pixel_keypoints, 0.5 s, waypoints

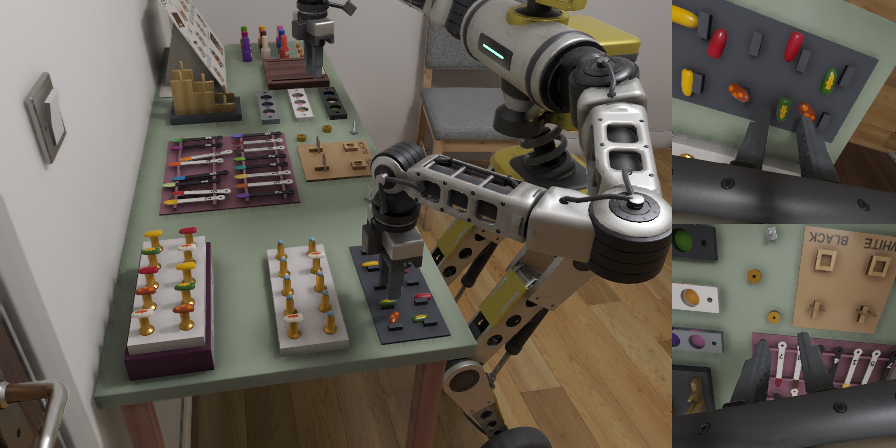R -51 -352 1295, -1 82 57, 49 50 -71, 27. L 84 95 885, 0 82 57, 28 55 -79, 27. Base. Camera 636, 1 -82 -57

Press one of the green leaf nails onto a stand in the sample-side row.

R476189500 L557498503558605503547576503 B500500500
